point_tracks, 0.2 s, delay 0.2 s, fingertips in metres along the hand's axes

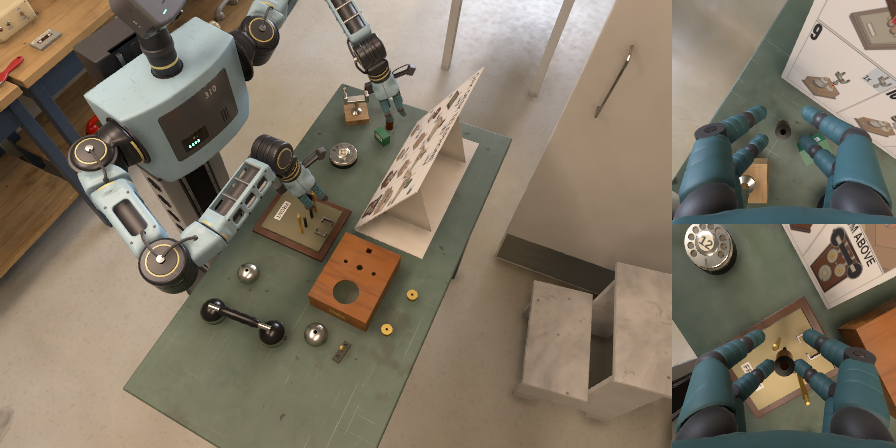R -58 -74 1204, 34 33 88, 54 70 -47, 38, tips 19 -27 131, 19 27 131, -19 18 129, -19 -18 129. L 169 -332 1391, 39 46 80, 11 84 -53, 35, tips 19 26 131, 19 -26 131, -19 -26 131, -19 26 131. Base. Camera 1953, -5 -53 -85
0: (291.5, 172.9, 1.098)
1: (305.7, 185.4, 1.217)
2: (317.8, 201.2, 1.190)
3 thumb: (0.019, -0.027, 0.131)
4 index: (0.019, 0.027, 0.131)
5 middle: (-0.019, 0.018, 0.129)
6 ring: (-0.019, -0.018, 0.129)
10: (381.1, 78.1, 1.295)
11: (395.8, 114.1, 1.377)
12: (392.5, 100.4, 1.406)
13 thumb: (0.019, 0.026, 0.131)
14 index: (0.019, -0.026, 0.131)
15 middle: (-0.019, -0.026, 0.131)
16 ring: (-0.019, 0.026, 0.131)
base: (0.000, 0.000, 0.000)

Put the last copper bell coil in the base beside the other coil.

0: (293.5, 178.6, 1.117)
1: (307.5, 190.4, 1.236)
2: (319.7, 206.0, 1.209)
4 index: (0.019, 0.028, 0.131)
5 middle: (-0.019, 0.010, 0.127)
6 ring: (-0.019, -0.010, 0.127)
10: (381.7, 87.8, 1.324)
11: (396.1, 122.5, 1.405)
12: (392.8, 108.9, 1.435)
